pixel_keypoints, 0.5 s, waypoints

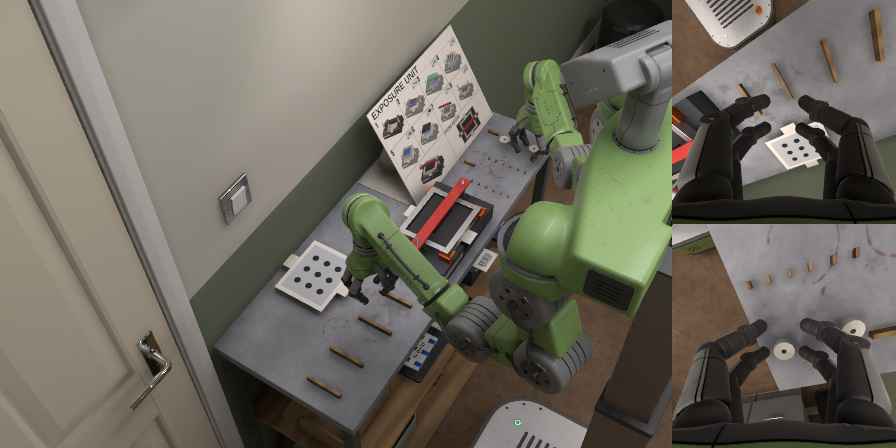R 530 -203 2142, 7 65 76, -67 -53 52, 36, tips 18 -26 146, 18 26 147, -18 26 147, -18 -26 147. L 77 143 1725, 8 64 76, -90 37 -22, 30, tips 19 23 146, 18 -23 146, -18 -23 147, -18 23 147. Base. Camera 1562, -7 -64 -76

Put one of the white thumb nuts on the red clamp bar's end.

R697342502699396503685385501t500502500i500498500m500498500r500502500 L531546500524601500543590500t500500500i500500500m500500500r500499500 B500500500
